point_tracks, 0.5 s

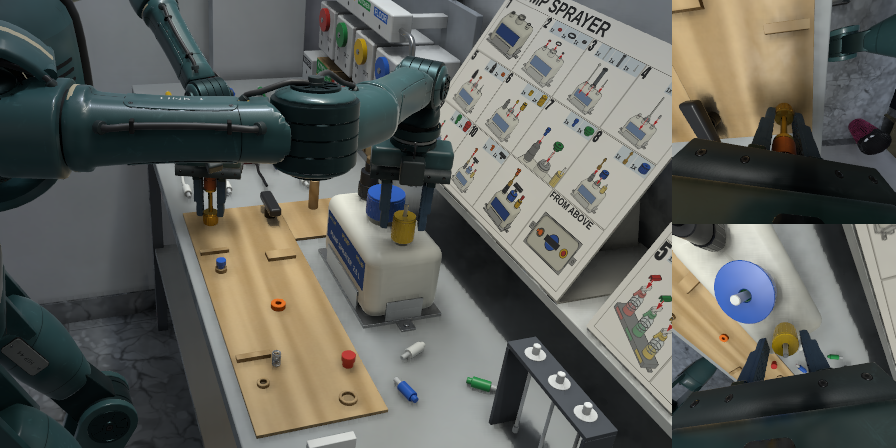R 98 -6 1087, -7 86 50, 100 8 0, 44. L -222 -28 1324, -7 85 52, -100 -6 -4, 25. Base. Camera 689, 7 -86 -50
0: (412.0, 142.9, 1.027)
1: (380.3, 216.9, 1.087)
2: (423.9, 220.3, 1.087)
10: (208.3, 146.1, 1.262)
11: (196.8, 206.6, 1.323)
12: (222.3, 208.1, 1.325)
base: (0.000, 0.000, 0.000)

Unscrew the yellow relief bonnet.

0: (413.6, 142.7, 1.028)
1: (389.1, 217.5, 1.087)
2: (418.2, 219.3, 1.088)
10: (208.3, 145.6, 1.261)
11: (190.9, 205.8, 1.323)
12: (228.2, 208.0, 1.325)
